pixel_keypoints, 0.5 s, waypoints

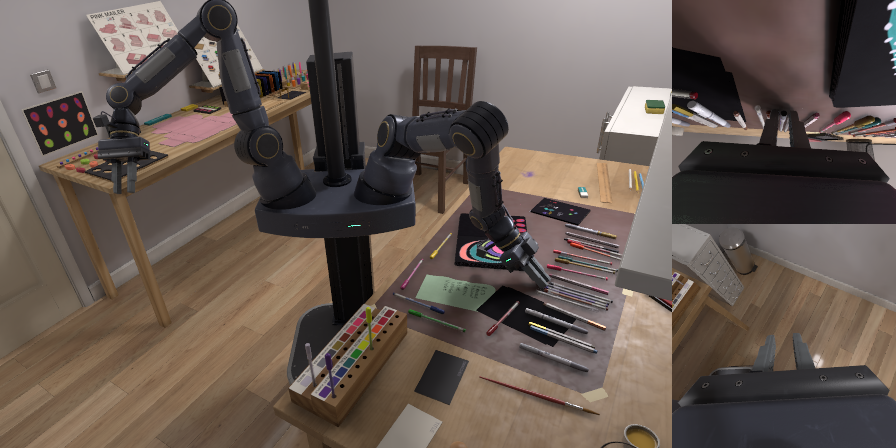R -517 -87 1164, 5 99 -11, -99 6 9, 24. L 532 145 1224, 64 77 -3, 59 -47 66, 14. Base. Camera 820, -10 -85 -51

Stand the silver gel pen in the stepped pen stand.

L682532492714581492710592492 B500500500
